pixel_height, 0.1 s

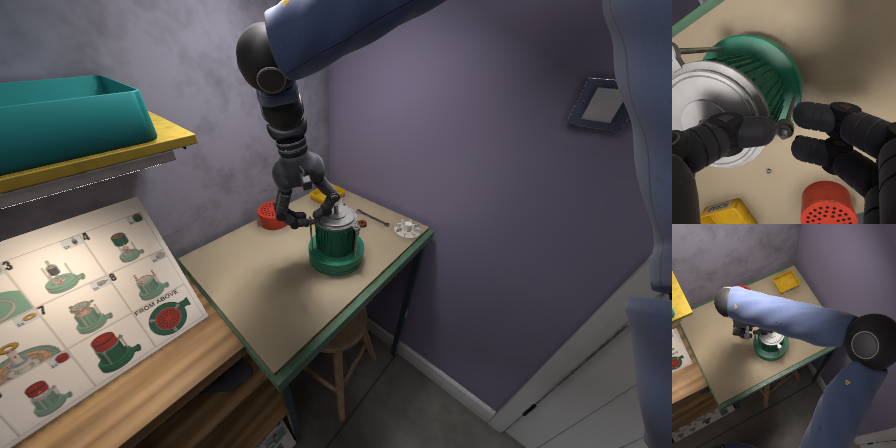R -62 372 520, 14 99 4, -95 14 -28, 12, tips 0 -18 159, 15 16 159, -15 17 160. Base. Head -8 36. Camera 535, 0 59 80, 100 0 0

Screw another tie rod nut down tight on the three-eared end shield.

R311218163493452498501t500500501i500501501m500500500 B500500500 E500500
